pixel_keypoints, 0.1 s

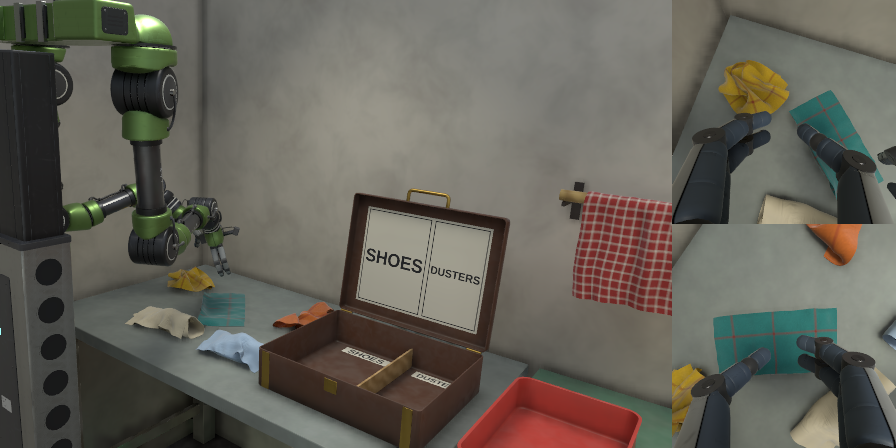R -365 146 1912, 24 93 27, 16 24 -96, 29, tips 0 -23 145, 12 22 147, -12 22 147. L -501 63 2012, 15 76 63, 91 14 -38, 28, tips 0 23 146, 12 -22 146, -12 -22 146. Base. Camera 1532, 5 -97 -23

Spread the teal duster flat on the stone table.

R379519504389566506387574501t500494500i500506500m500506500 L344486500362527499348524501t500501500i500500500m500500500 B500500500
